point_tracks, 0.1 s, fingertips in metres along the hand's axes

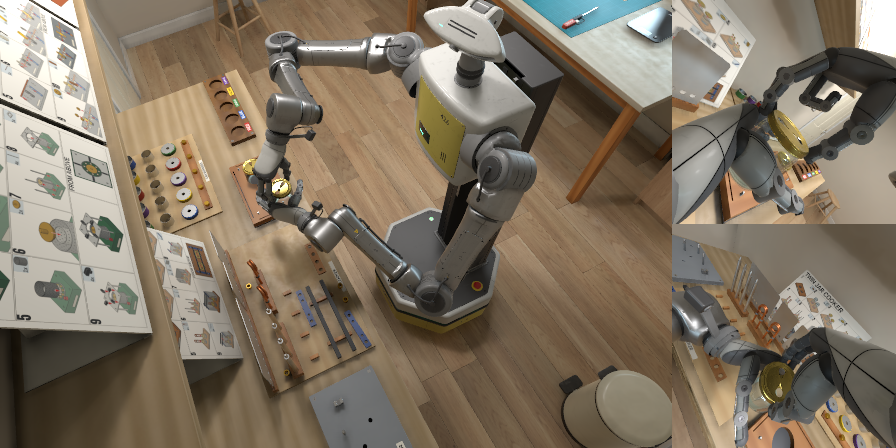R -164 -105 1237, 11 50 86, -58 73 -35, 60, tips 12 12 134, 26 89 136, 7 88 135, -11 47 60. L -167 -118 1297, -14 -79 59, 98 -18 0, 103, tips 9 7 133, 25 -112 135, 6 -113 135, -11 -113 131. Base. Camera 2061, -8 -51 -85
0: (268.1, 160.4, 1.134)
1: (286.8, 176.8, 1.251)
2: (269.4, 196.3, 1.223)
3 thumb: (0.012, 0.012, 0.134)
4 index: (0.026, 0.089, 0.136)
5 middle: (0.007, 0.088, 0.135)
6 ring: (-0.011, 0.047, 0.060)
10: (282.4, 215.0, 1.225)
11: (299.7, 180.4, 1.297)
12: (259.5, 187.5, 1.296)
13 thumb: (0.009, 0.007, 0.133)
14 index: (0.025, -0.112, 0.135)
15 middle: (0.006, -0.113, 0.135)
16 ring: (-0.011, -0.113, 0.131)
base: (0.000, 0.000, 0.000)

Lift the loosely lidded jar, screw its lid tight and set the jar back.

0: (268.0, 160.3, 1.133)
1: (285.2, 178.5, 1.248)
2: (271.0, 194.3, 1.225)
3 thumb: (0.012, 0.040, 0.129)
4 index: (0.025, 0.075, 0.134)
5 middle: (0.007, 0.074, 0.132)
10: (282.7, 218.5, 1.218)
11: (300.1, 183.5, 1.289)
12: (259.6, 190.7, 1.289)
13 thumb: (0.009, 0.010, 0.134)
15 middle: (0.007, -0.112, 0.135)
